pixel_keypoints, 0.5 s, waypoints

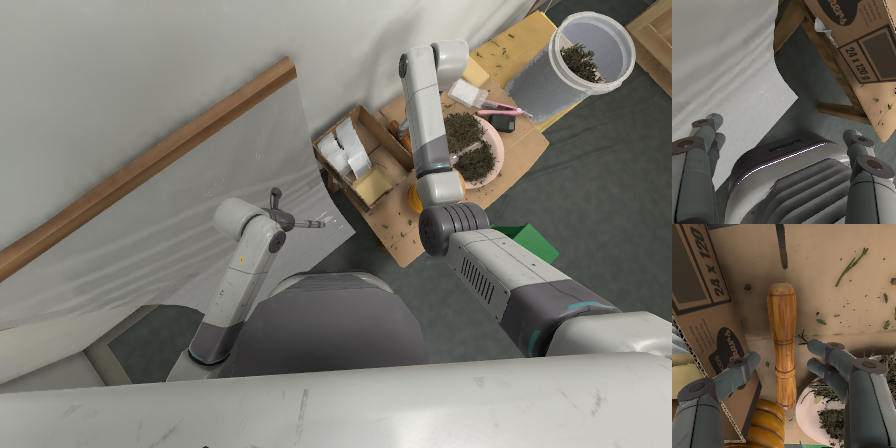R 240 -307 732, -3 24 97, 81 -56 16, 51, tips 0 -35 145, 12 34 147, -12 34 147. L -115 -7 672, 34 0 94, 93 12 -33, 126, tips 0 75 145, 12 -74 147, -12 -74 147. Camera 1054, 3 -11 -99

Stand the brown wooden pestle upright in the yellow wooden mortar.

R584323526561371522579353522t500500500i500500500m500500500 L437494501483499501441491501
